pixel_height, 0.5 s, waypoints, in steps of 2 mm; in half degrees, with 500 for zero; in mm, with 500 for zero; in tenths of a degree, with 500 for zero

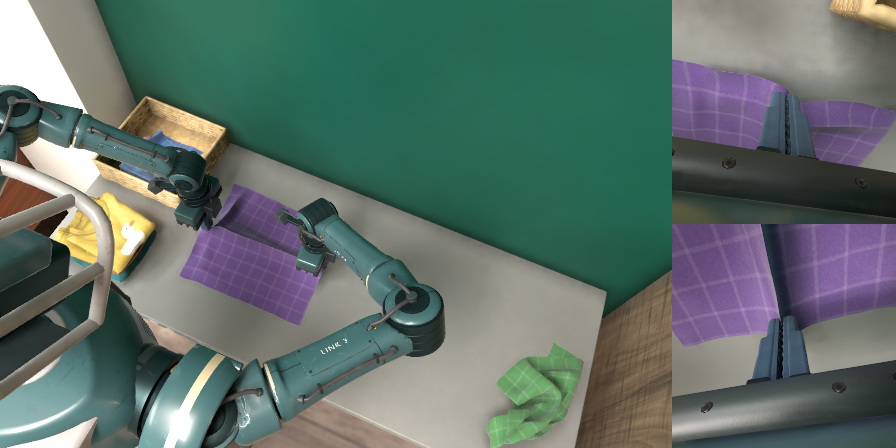R 8 1092 497, 0 100 0, 36 0 93, 2. L -240 1092 596, 1 100 0, 38 -1 92, 1. Base. Camera 1911, 4 88 48, 100 -5 0

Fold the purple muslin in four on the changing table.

R316252438501500500498 L202206439501500500499 B500500500
